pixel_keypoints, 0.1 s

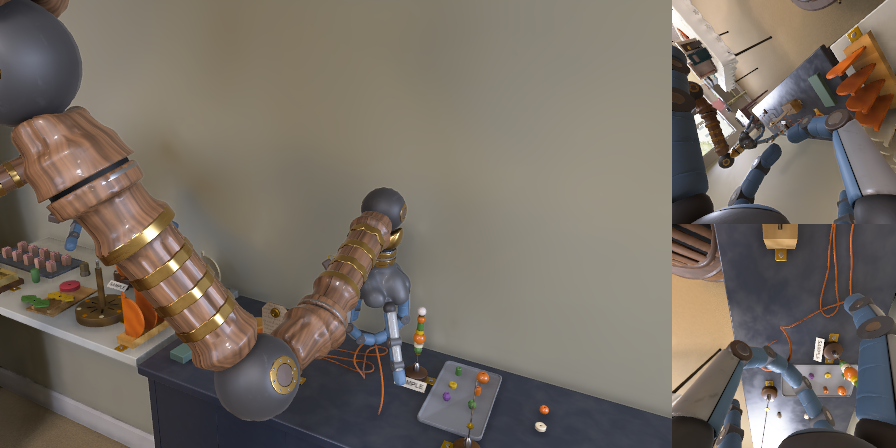R 76 238 1094, -4 94 35, 95 -7 32, 0, tips 0 -7 163, 115 0 177, 0 8 163, -124 0 174. L -465 38 1240, 61 76 -21, -64 63 44, 18, tips 0 19 163, 146 0 157, 0 -19 163, -146 0 158. Base. Camera 746, 3 -94 -35

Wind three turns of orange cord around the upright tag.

R531597548523675546534672547t500506496i501500500m500491494r496500497 L269464501293530500299517502t500500500i500500500m500500500r499500500
